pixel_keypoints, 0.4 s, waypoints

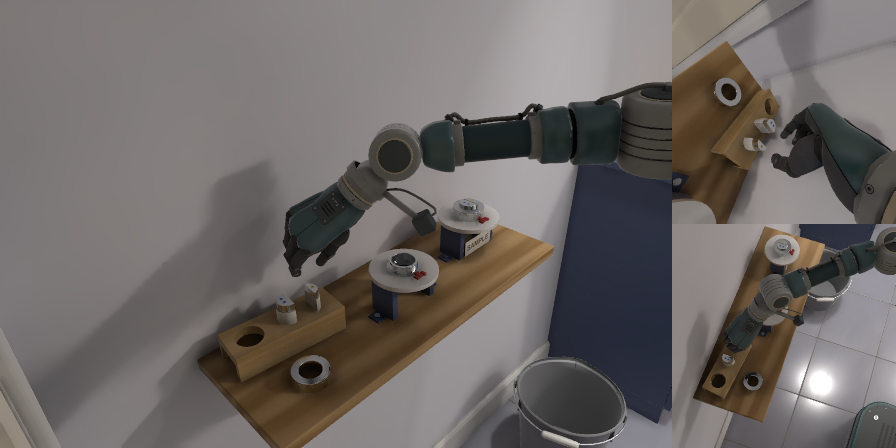R -40 62 794, -23 58 78, -81 34 -49, 16, tips 15 25 124, 15 68 126, 6 43 74, -10 40 66, -22 39 60. Camera 573, -7 -86 -50

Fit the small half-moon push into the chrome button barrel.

R491519529486576526465590525t500500500i500500500m500499500r500500500l500500500
